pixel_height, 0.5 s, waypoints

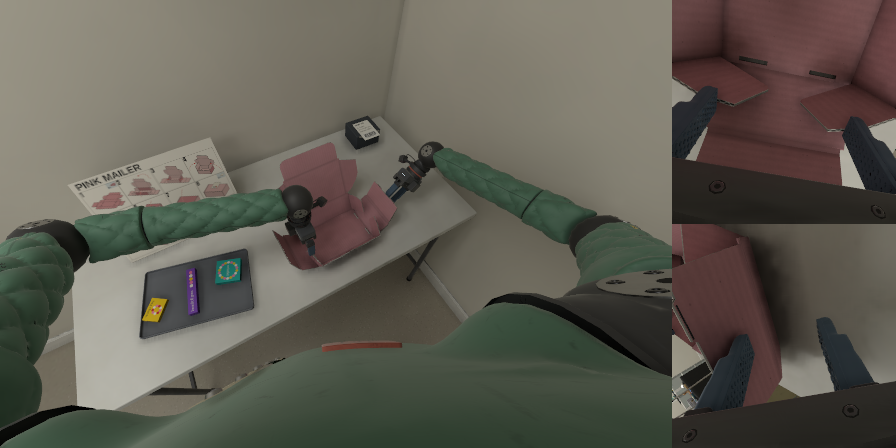R 195 805 608, -61 71 -36, 61 70 36, 52. L -105 787 432, 0 100 2, 48 2 -88, 102. Base. Camera 880, 0 85 53, 100 0 0

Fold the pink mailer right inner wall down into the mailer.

R374205081 L303239085500500500501 B500500500
